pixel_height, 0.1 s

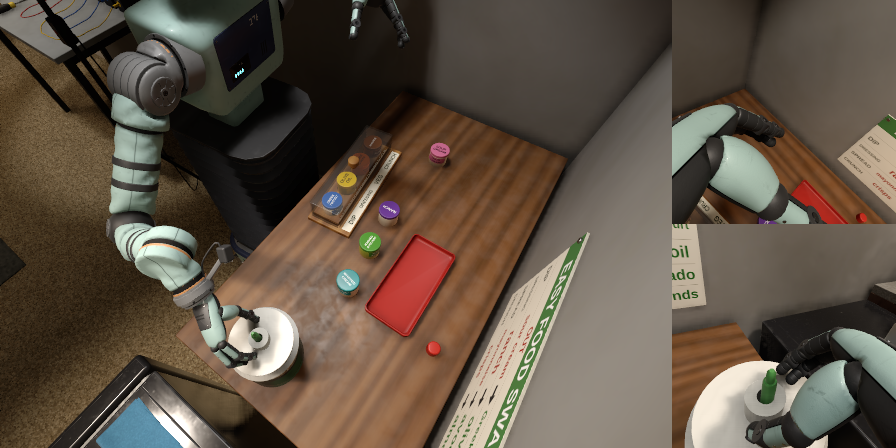R -170 609 139, 57 82 0, 0 0 -100, 49, tips 13 9 105, 17 70 105, 3 70 105. L 60 326 556, 16 51 -85, -88 -32 -36, 81, tips 13 10 103, 18 -89 104, 3 -89 105. Camera 778, -3 86 52, 100 4 0

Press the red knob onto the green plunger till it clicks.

R242334183500500500500t500500500i500500500m500500500 L378036452
